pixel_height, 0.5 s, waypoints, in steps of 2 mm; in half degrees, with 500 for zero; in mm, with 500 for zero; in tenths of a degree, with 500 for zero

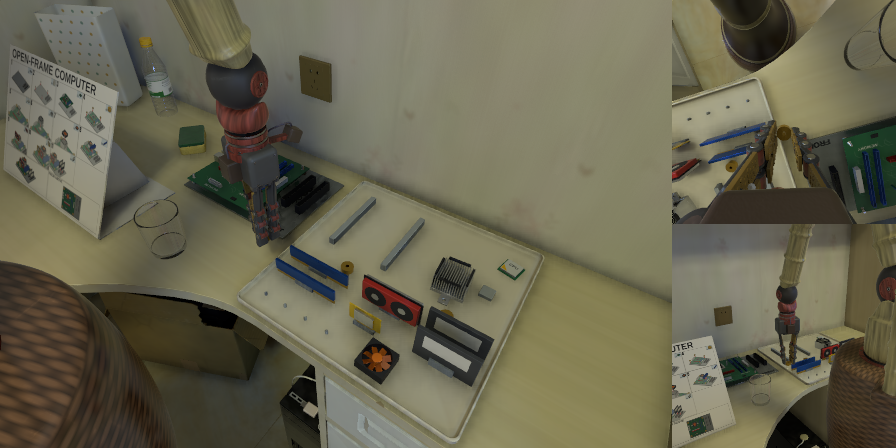R -136 513 544, 0 100 -2, -64 1 77, 22. Base. Camera 1379, 0 68 73, 100 0 0

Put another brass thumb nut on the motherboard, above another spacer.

R243188436501470501495 B500500500
